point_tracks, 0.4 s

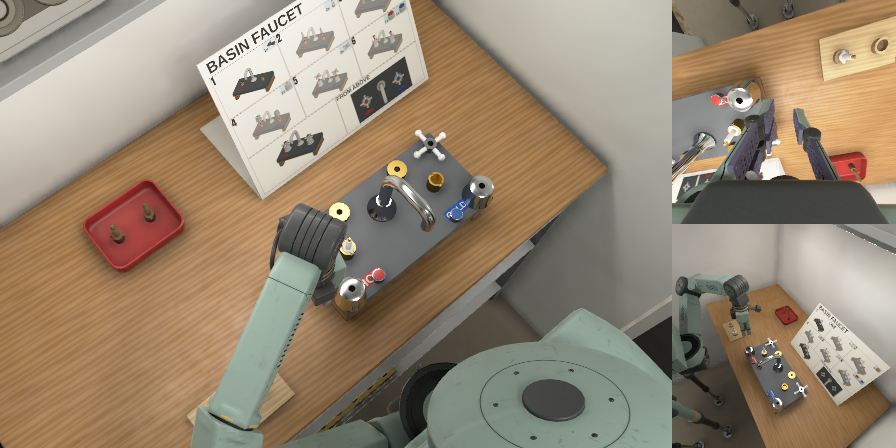R -39 108 1204, -4 37 93, -90 39 -20, 24. Base. Camera 1328, 5 -38 -92
0: (310.5, 268.2, 1.093)
1: (322.4, 287.4, 1.209)
2: (296.3, 298.9, 1.200)
base: (0.000, 0.000, 0.000)

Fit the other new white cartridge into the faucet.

0: (274.4, 327.3, 1.089)
1: (289.6, 341.5, 1.204)
2: (263.1, 353.3, 1.195)
